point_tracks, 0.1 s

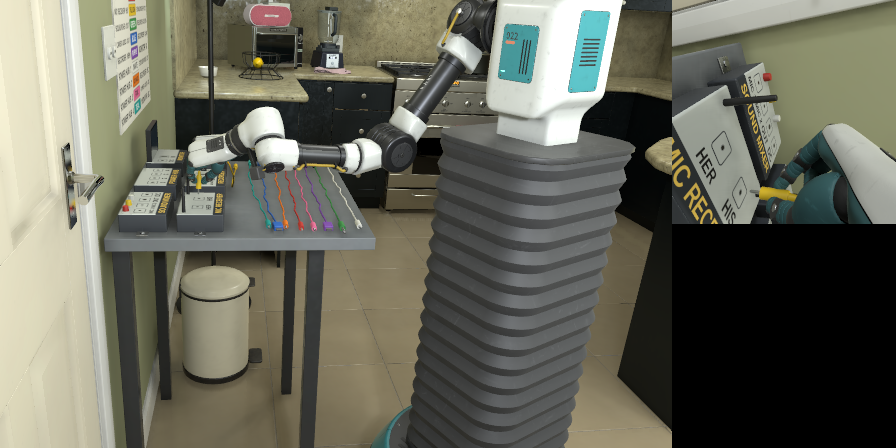R -313 -102 1391, -36 48 80, -92 -6 -38, 0, tips 15 36 124, 16 56 125, 7 45 62, -10 42 56, -22 42 51. Base. Camera 1338, 6 -94 -34
0: (208.3, 147.8, 1.295)
1: (202.6, 178.6, 1.394)
2: (193.8, 177.9, 1.387)
3: (0.015, 0.036, 0.124)
4: (0.016, 0.056, 0.125)
5: (0.007, 0.045, 0.062)
6: (-0.010, 0.042, 0.056)
7: (-0.022, 0.042, 0.051)
base: (0.000, 0.000, 0.000)

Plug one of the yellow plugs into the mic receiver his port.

0: (208.0, 148.4, 1.295)
1: (202.4, 179.0, 1.395)
2: (193.4, 178.4, 1.387)
3: (0.020, 0.063, 0.113)
4: (0.021, 0.031, 0.113)
6: (-0.010, 0.042, 0.057)
7: (-0.021, 0.041, 0.051)
